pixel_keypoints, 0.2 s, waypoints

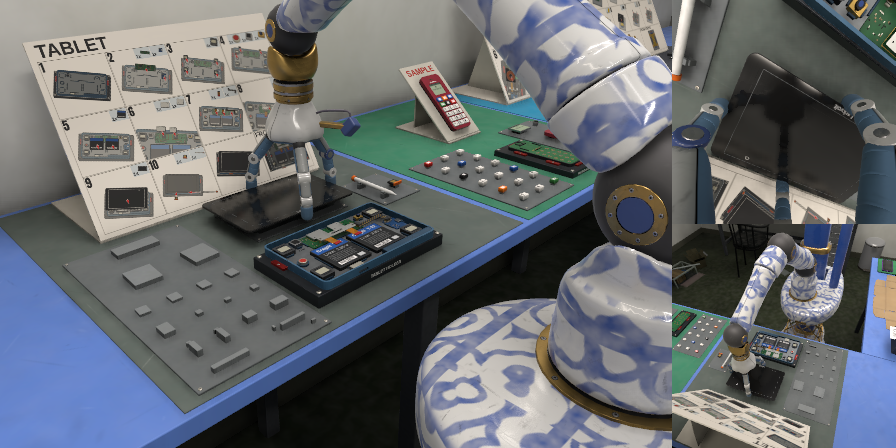R -64 -53 986, -1 89 45, -73 30 -61, 137, tips 0 -74 149, 69 37 146, -68 37 147. Base. Camera 419, -1 -89 -45

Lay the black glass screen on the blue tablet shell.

R459321486494415482424450491t500512502i458488504m541489503 B500500500
